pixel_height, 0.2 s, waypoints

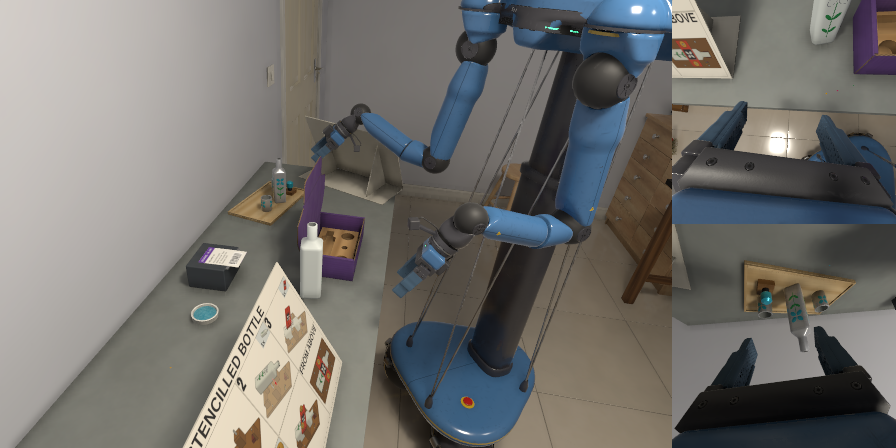R -48 580 1494, -71 70 -5, 6 -1 -100, 78. L 193 632 807, -59 81 -1, 25 20 95, 94. Base. Camera 773, 3 51 86, 100 -5 0

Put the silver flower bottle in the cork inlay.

R301168137500475509500 L401280141 B500501500
